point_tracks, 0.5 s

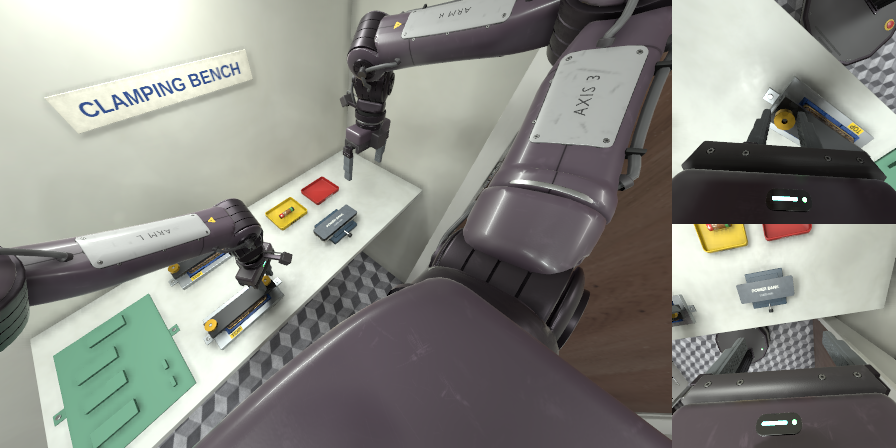R 77 -160 620, 0 63 78, 74 -52 42, 110. L -204 162 647, 0 62 78, -23 76 -61, 37. Base. Camera 661, 0 -62 -78
0: (368.0, 122.7, 0.526)
1: (346.0, 175.2, 0.592)
2: (378.5, 155.8, 0.647)
10: (252.7, 258.2, 0.553)
11: (260.3, 288.2, 0.630)
12: (268.5, 270.2, 0.664)
base: (0.000, 0.000, 0.000)

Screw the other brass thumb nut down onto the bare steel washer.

0: (367.8, 122.7, 0.525)
1: (345.9, 175.2, 0.592)
2: (378.4, 155.7, 0.646)
10: (252.3, 257.8, 0.552)
11: (259.8, 288.0, 0.629)
12: (268.2, 270.1, 0.663)
